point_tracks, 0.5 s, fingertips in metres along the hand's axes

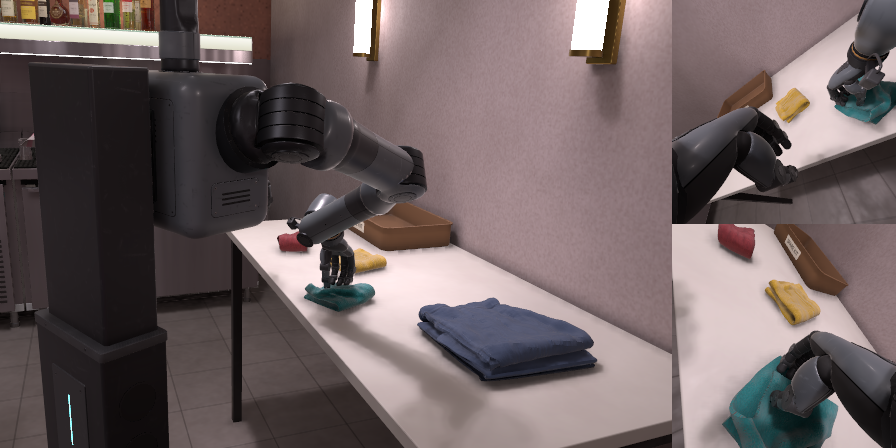R -11 150 1557, -9 98 16, 47 -10 88, 28, tips 17 25 123, 26 69 125, 6 69 124, -15 70 121. L -215 -34 1595, -5 97 25, -82 11 -56, 26, tips 17 -26 124, 25 -68 125, 6 -68 125, -14 -68 121. Base. Camera 1367, 4 -97 -25
0: (334.9, 235.5, 1.538)
1: (326.2, 282.9, 1.536)
2: (335.0, 279.5, 1.578)
3 thumb: (0.017, 0.025, 0.123)
4 index: (0.026, 0.069, 0.125)
5 middle: (0.006, 0.069, 0.124)
6 ring: (-0.015, 0.070, 0.121)
10: (254.1, 165.2, 1.565)
11: (245.8, 211.1, 1.582)
12: (261.3, 209.5, 1.608)
13 thumb: (0.017, -0.026, 0.124)
14 index: (0.025, -0.068, 0.125)
15 middle: (0.006, -0.068, 0.125)
16 ring: (-0.014, -0.068, 0.121)
base: (0.000, 0.000, 0.000)

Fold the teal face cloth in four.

0: (333.9, 237.1, 1.532)
1: (327.3, 284.0, 1.541)
2: (334.1, 280.7, 1.573)
3 thumb: (0.018, 0.035, 0.121)
4 index: (0.025, 0.063, 0.124)
5 middle: (0.006, 0.066, 0.124)
6 ring: (-0.014, 0.063, 0.121)
10: (254.2, 165.3, 1.565)
11: (245.9, 211.2, 1.582)
12: (261.3, 209.5, 1.608)
